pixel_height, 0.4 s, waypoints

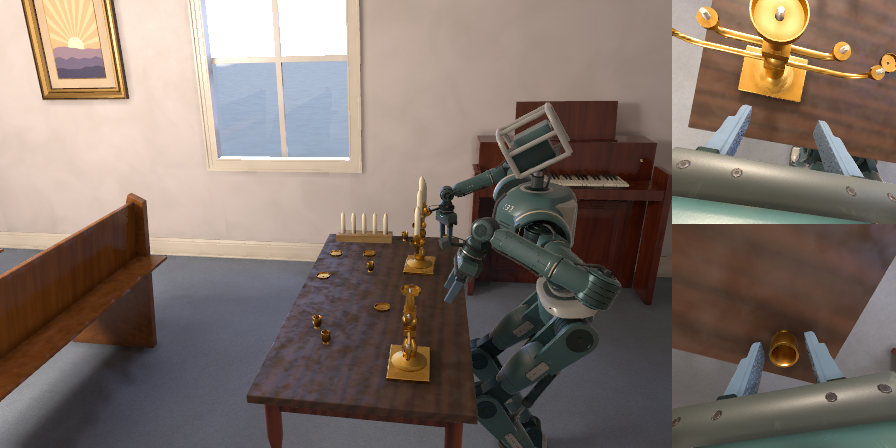R 475 900 2251, 1 100 -1, -35 1 94, 47. L 296 694 1327, -41 91 8, 19 -1 98, 73. Base. Camera 930, -1 34 94, 100 3 0

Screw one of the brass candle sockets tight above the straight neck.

R445236030500500500453 L448290237
